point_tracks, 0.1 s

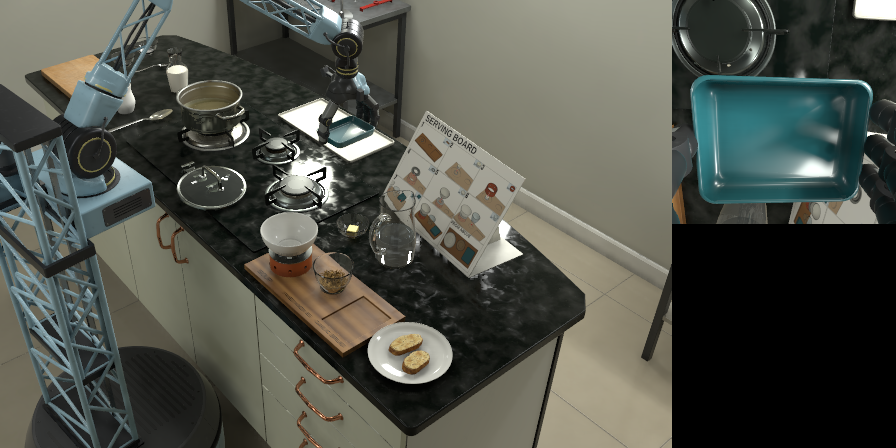R 28 -275 2242, -1 73 68, 78 -42 46, 135, tips 0 -80 177, 30 77 179, 0 77 178, -30 77 178. Base. Camera 1367, 0 -80 -60
0: (345.6, 89.7, 2.160)
1: (323.3, 135.7, 2.206)
2: (365.7, 115.8, 2.278)
3: (0.000, -0.080, 0.177)
4: (0.030, 0.077, 0.179)
5: (0.000, 0.077, 0.178)
6: (-0.030, 0.077, 0.178)
base: (0.000, 0.000, 0.000)

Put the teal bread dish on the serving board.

0: (349.5, 93.6, 2.106)
1: (328.5, 139.7, 2.155)
2: (367.7, 121.4, 2.219)
3: (0.000, -0.065, 0.180)
4: (0.030, 0.070, 0.180)
5: (0.000, 0.069, 0.180)
6: (-0.030, 0.068, 0.180)
